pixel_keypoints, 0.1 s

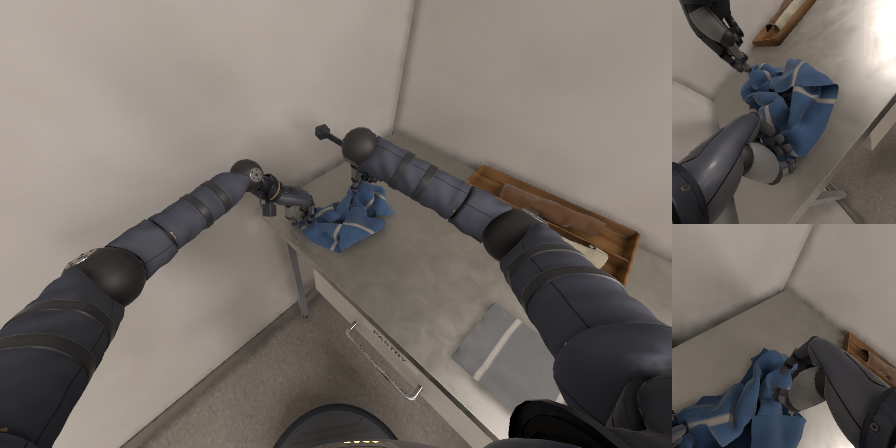R 64 -110 721, -14 58 81, 55 -63 55, 11, tips 15 29 124, 15 65 125, 6 44 74, -10 40 66, -21 39 60. L -97 -4 751, 1 66 75, -91 32 -27, 10, tips 16 -33 124, 21 -57 125, 4 -58 125, -13 -56 122, -28 -59 110. Base. Head -8 49. Camera 1438, 0 -66 -75

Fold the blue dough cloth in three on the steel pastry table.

R533387502520443505524436498t500500500i499500500m500499500r500499500l500500499 L462452507463500507469497504t499495500i500504500m500505500r500506499l500506499 B500500500
